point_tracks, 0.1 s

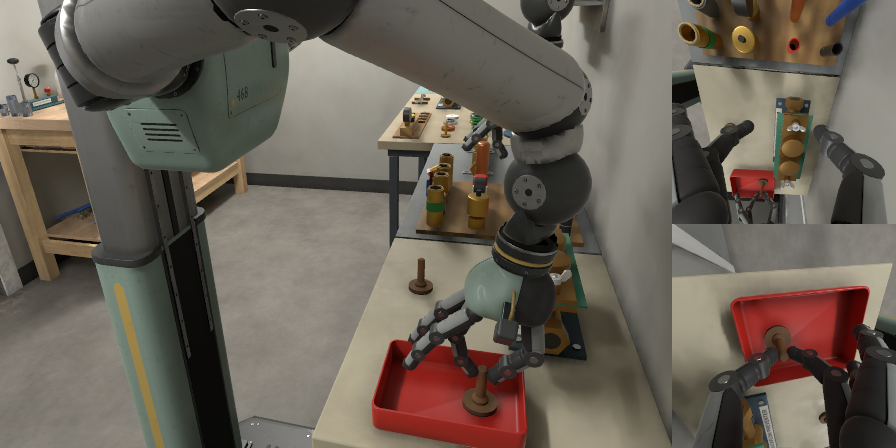R 171 167 588, -12 88 47, -95 -24 20, 8, tips 0 -15 145, 23 82 143, 0 11 147, -23 82 143. L 327 -124 852, 5 91 42, 96 7 -27, 69, tips 0 44 145, 23 -102 129, 0 -43 147, -23 -102 129. Base. Camera 468, -5 -91 -42
0: (511.5, 281.9, 0.532)
1: (494.3, 370.3, 0.585)
2: (470.0, 363.3, 0.591)
3: (0.000, -0.015, 0.145)
4: (0.023, 0.082, 0.143)
5: (0.000, 0.011, 0.147)
6: (-0.023, 0.082, 0.143)
10: (537.7, 75.7, 0.802)
11: (557.9, 149.9, 0.840)
12: (501.6, 148.2, 0.864)
13: (0.000, 0.044, 0.145)
14: (0.023, -0.102, 0.129)
15: (0.000, -0.043, 0.147)
16: (-0.023, -0.102, 0.129)
base: (0.000, 0.000, 0.000)

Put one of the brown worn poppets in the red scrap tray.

0: (510.7, 281.9, 0.533)
1: (494.6, 370.5, 0.586)
2: (468.8, 363.1, 0.592)
3: (0.000, -0.016, 0.144)
6: (-0.023, 0.083, 0.143)
10: (537.7, 75.8, 0.802)
11: (558.1, 150.0, 0.840)
12: (501.3, 148.2, 0.864)
